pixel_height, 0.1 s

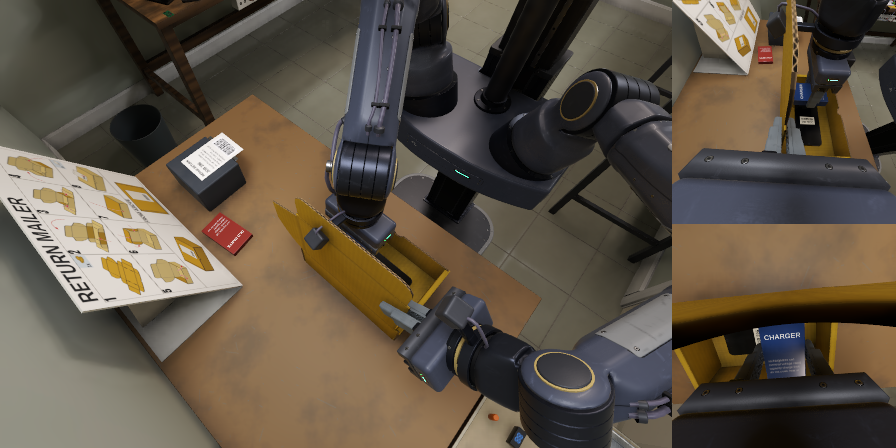R 29 560 254, 0 100 1, -73 -1 68, 55. L 74 477 117, -54 64 54, 71 0 71, 6. Base. Camera 643, -1 88 47, 100 2 0

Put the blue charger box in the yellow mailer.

R357252044499500500490 L391306164500500500494 B500500500
